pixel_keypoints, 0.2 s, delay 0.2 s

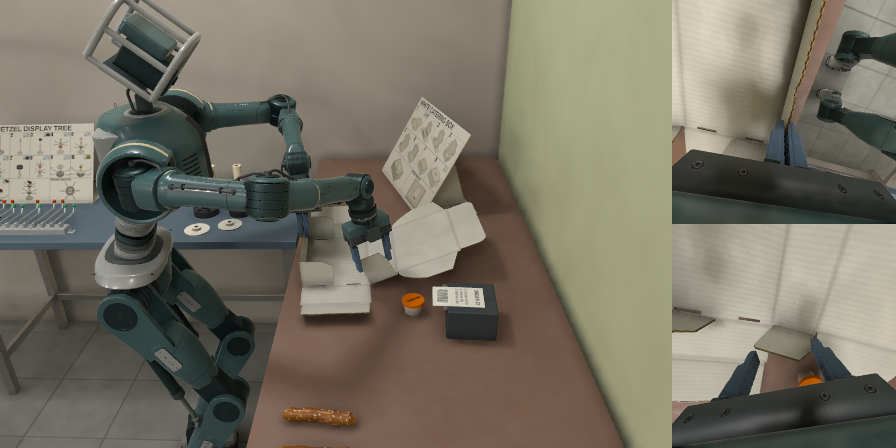R 94 92 1512, 21 86 46, 89 -36 27, 71. L -90 24 1695, 6 89 46, -100 6 2, 3. Base. Camera 872, -4 -88 -47

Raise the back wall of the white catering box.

R509481499496549504528541496 L464457503464515503469515503 B500500500
